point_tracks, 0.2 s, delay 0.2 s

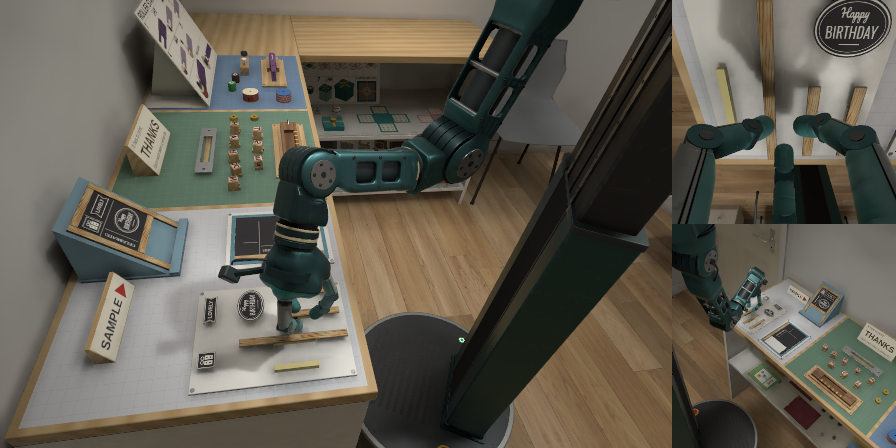R -55 144 643, 2 72 69, 35 -66 67, 21, tips 0 -19 152, 16 9 153, -17 10 153. Base. Camera 1456, 7 -73 -68
0: (293.8, 264.1, 0.560)
1: (295.5, 323.1, 0.630)
2: (306.1, 302.4, 0.657)
3: (0.000, -0.019, 0.152)
4: (0.016, 0.009, 0.153)
5: (-0.017, 0.010, 0.153)
base: (0.000, 0.000, 0.000)

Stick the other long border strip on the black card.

0: (295.5, 277.3, 0.557)
1: (296.9, 335.2, 0.626)
2: (307.6, 313.9, 0.654)
